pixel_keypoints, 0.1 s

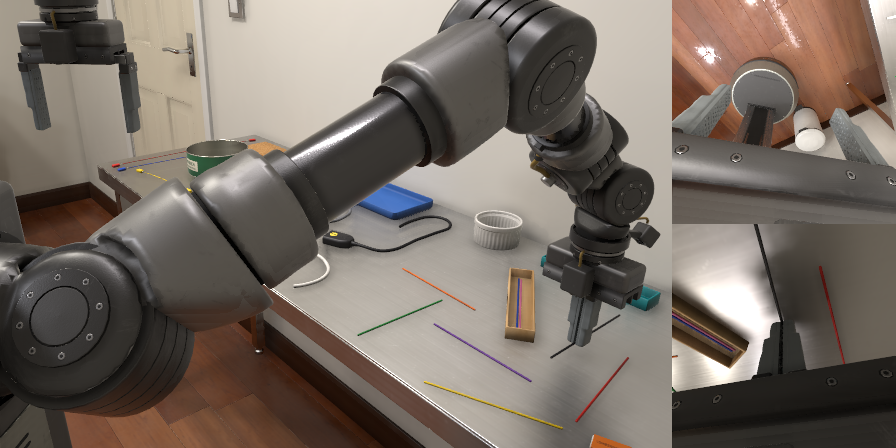R 327 148 792, -1 92 40, 61 32 -73, 2. L -316 -131 748, 0 92 40, 99 4 -10, 110. Camera 484, 0 -92 -40

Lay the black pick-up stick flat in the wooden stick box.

R737502531717617525729624533 L234196500300347500204343500
